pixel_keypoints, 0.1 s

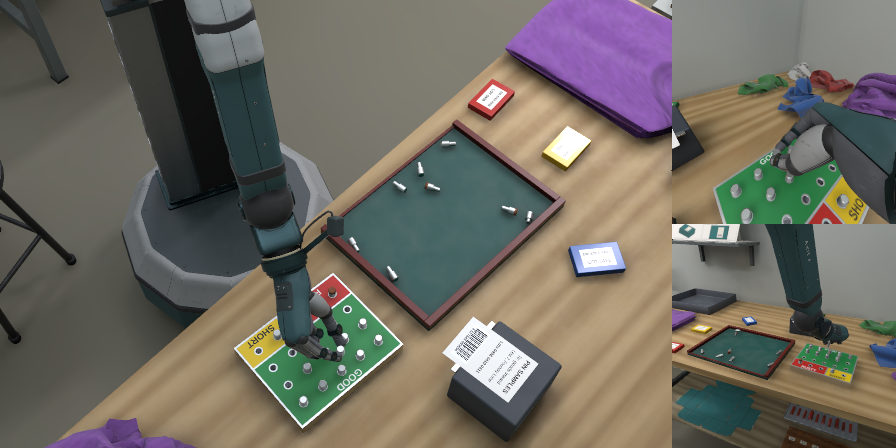R 1 180 1137, 59 59 55, -32 80 -51, 1, tips 14 35 124, 16 57 126, 7 45 63. Camera 1133, -1 -54 -84

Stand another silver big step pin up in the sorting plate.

R407643499462706494457721497t501508498i501492497m500500501
